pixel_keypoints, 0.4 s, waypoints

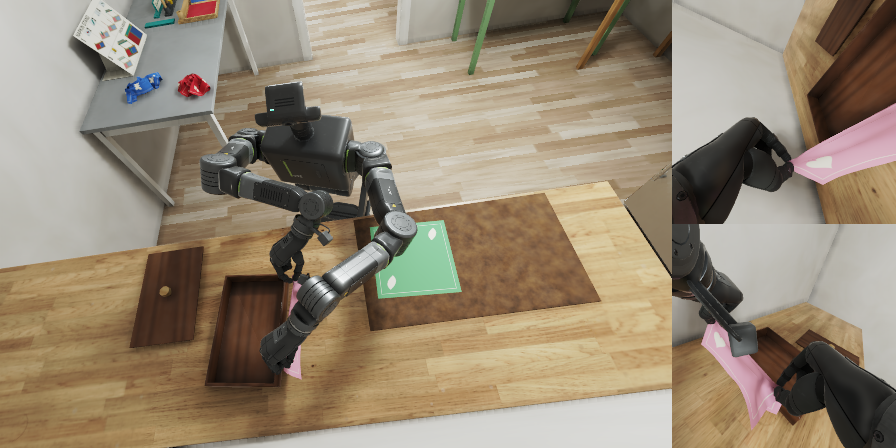R -120 147 871, 9 79 60, -92 31 -26, 0, tips 15 38 123, 17 52 124, 7 45 63, -10 43 56, -22 42 51. L -125 334 766, 8 86 50, 97 -19 17, 0, tips 15 -38 123, 17 -52 124, 6 -45 63, -11 -43 56, -22 -42 51. Base. Camera 981, -11 -49 -86

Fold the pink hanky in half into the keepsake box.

R445531500457579500450583500t500506498i500495498m500500500r500500500l500500500 L437656501t501495498i501503499m500500500r500500500l500500500
